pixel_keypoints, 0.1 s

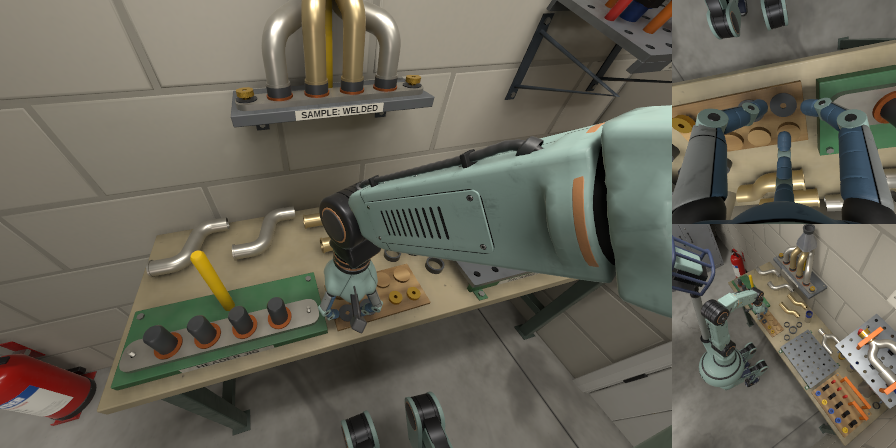R 24 164 500, -1 71 70, -91 -30 30, 44, tips 0 -30 147, 26 15 147, -26 15 147. Base. Head -14 45. Camera 1281, 0 -71 -70

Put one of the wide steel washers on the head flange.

R514573517523629516498613512t500500500i500500500m500500500
